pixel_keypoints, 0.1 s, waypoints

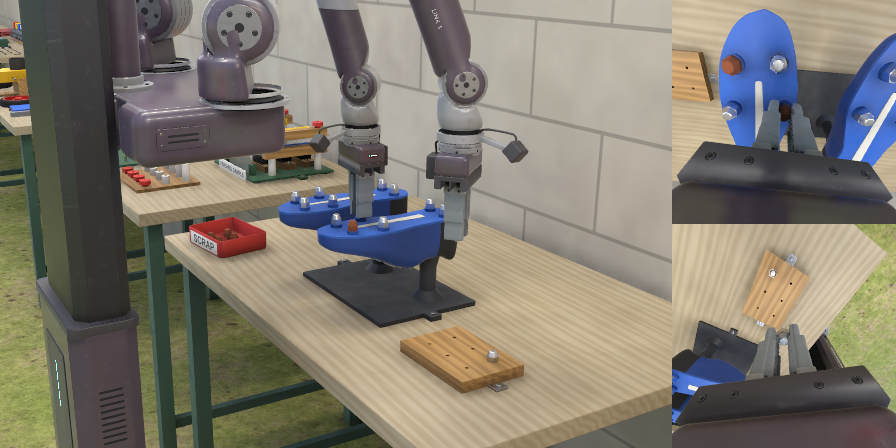R 181 9 1340, 0 95 30, -37 28 -89, 16. L 45 -27 1596, 1 96 29, -39 -27 88, 16. Base. Camera 641, -1 -95 -30

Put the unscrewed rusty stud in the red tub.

R621391500621502499615511502 L524376500519473492529476507 B500500500
